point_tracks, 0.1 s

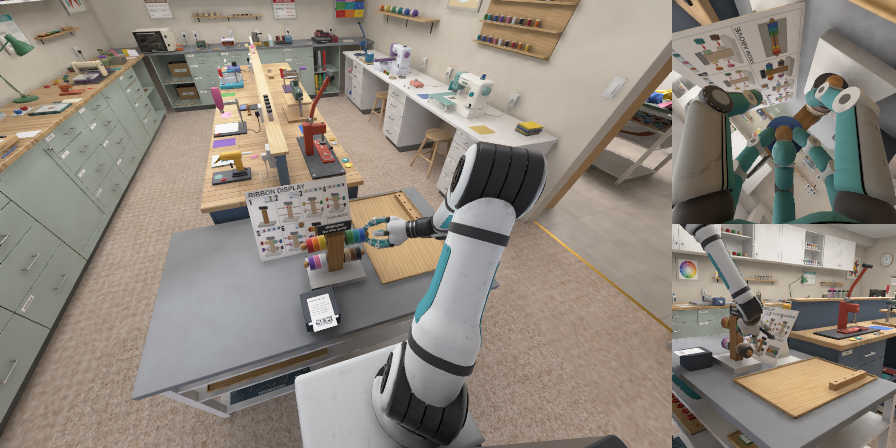R 118 36 877, -83 12 55, -35 66 -67, 45, tips 0 -53 147, 50 -17 147, 11 14 147, 13 -17 94, -17 -6 147. Base. Camera 844, 0 -70 -71
0: (399.0, 229.6, 0.811)
1: (369.4, 227.0, 0.898)
2: (364.8, 239.1, 0.855)
3: (0.000, -0.053, 0.147)
4: (0.050, -0.017, 0.147)
5: (0.011, 0.014, 0.147)
6: (0.013, -0.017, 0.094)
7: (-0.017, -0.006, 0.147)
base: (0.000, 0.000, 0.000)

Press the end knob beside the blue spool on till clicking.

0: (398.9, 229.2, 0.810)
1: (368.8, 228.0, 0.892)
2: (365.3, 237.4, 0.859)
4: (0.051, -0.017, 0.147)
5: (0.001, 0.005, 0.141)
6: (0.013, -0.017, 0.093)
7: (-0.006, 0.001, 0.141)
